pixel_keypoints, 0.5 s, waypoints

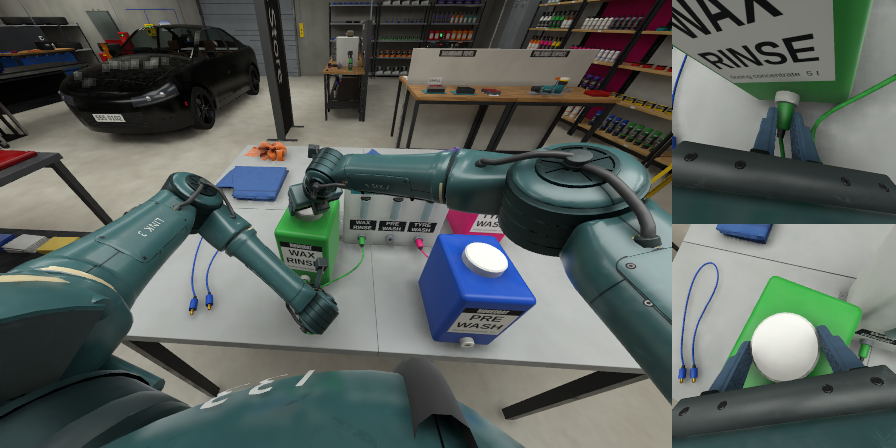R -72 -46 591, -27 23 93, 89 -30 34, 79. L -91 176 625, -28 4 96, 84 49 22, 17. Base. Head 18 42. Camera 588, 0 -75 -67

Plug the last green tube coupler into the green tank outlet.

R480448500455483501487469496 L473610506470593503464588509 B500500500
